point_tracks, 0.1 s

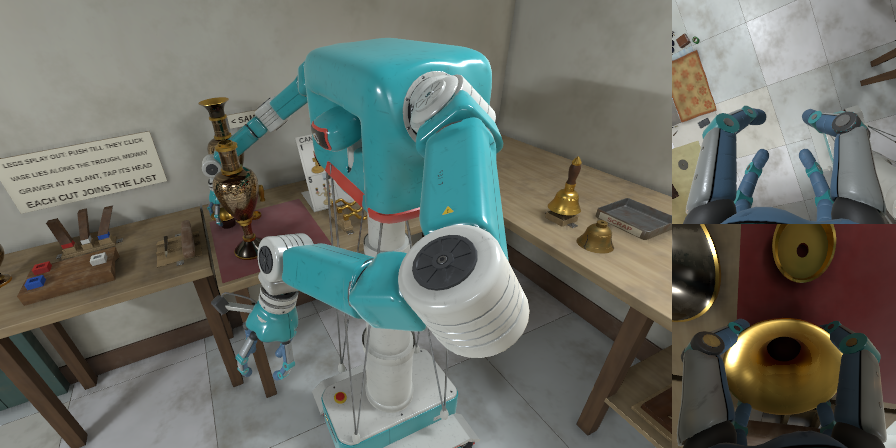R -425 -27 1434, 9 84 53, -18 54 -82, 89, tips 0 -55 123, 47 0 121, 0 48 121, -47 0 121. L -124 238 645, -24 88 41, -73 -44 52, 56, tips 0 35 123, 34 0 123, 0 -34 123, -34 0 123. Base. Camera 735, -9 -84 -53
0: (217.6, 188.4, 1.370)
1: (231.4, 208.9, 1.479)
2: (219.3, 223.6, 1.389)
3: (0.000, -0.055, 0.123)
4: (0.047, 0.000, 0.121)
5: (0.000, 0.048, 0.121)
6: (-0.047, 0.000, 0.121)
10: (275.3, 304.8, 0.596)
11: (250.4, 345.8, 0.665)
12: (277.8, 373.3, 0.625)
13: (0.000, 0.035, 0.123)
14: (0.034, 0.000, 0.123)
15: (0.000, -0.034, 0.123)
16: (-0.034, 0.000, 0.123)
base: (0.000, 0.000, 0.000)

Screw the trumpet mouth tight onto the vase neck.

0: (216.1, 183.9, 1.356)
1: (228.8, 205.9, 1.458)
2: (218.8, 218.3, 1.382)
3: (0.000, -0.018, 0.117)
4: (0.001, -0.001, 0.107)
5: (0.000, 0.001, 0.106)
6: (-0.001, -0.001, 0.106)
10: (275.3, 304.9, 0.596)
11: (250.4, 345.9, 0.665)
12: (277.8, 373.4, 0.625)
